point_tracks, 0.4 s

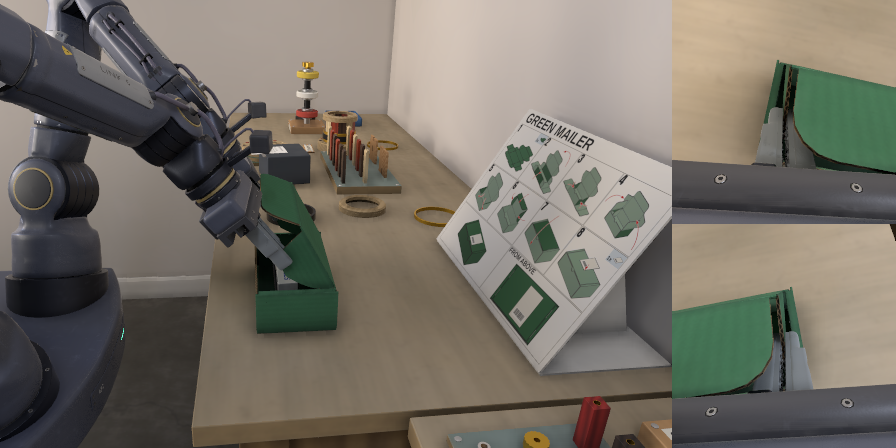R -74 46 749, 60 71 37, 5 43 -90, 2. L -102 -21 908, 58 69 42, 26 34 -91, 2. Base. Camera 445, 4 -92 -39
0: (221.3, 192.0, 0.704)
1: (280.8, 252.6, 0.759)
2: (280.2, 260.5, 0.739)
10: (224.7, 156.2, 0.857)
11: (274.3, 212.4, 0.898)
12: (272.2, 208.1, 0.918)
base: (0.000, 0.000, 0.000)

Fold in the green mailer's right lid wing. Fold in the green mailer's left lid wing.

0: (194.7, 230.3, 0.719)
1: (271.9, 269.3, 0.767)
2: (271.5, 278.2, 0.747)
10: (203.0, 188.0, 0.872)
11: (267.5, 226.4, 0.905)
12: (265.9, 222.1, 0.927)
